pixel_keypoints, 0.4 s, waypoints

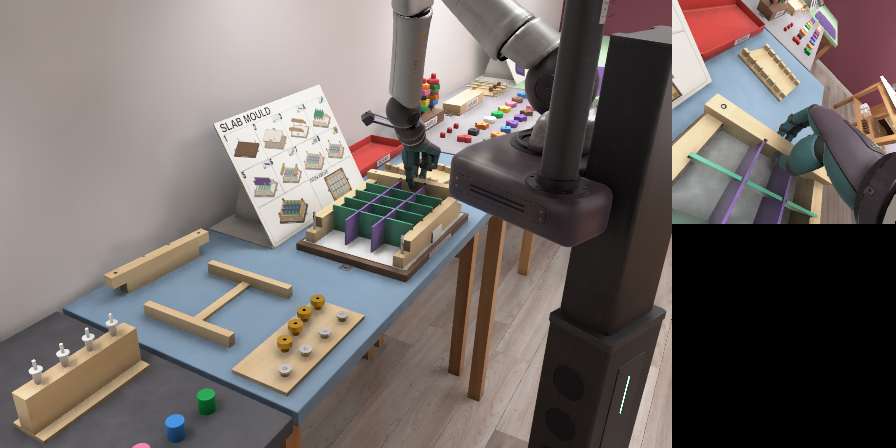R 192 -105 1571, 1 90 43, 50 -38 78, 19, tips 15 30 124, 24 64 125, 6 64 125, -10 43 56, -22 42 51. Base. Camera 1524, 1 -90 -44

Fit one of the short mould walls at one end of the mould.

R579373504575446508578441500t500513496i499495498m500492497r500499500l500500500 B500500500
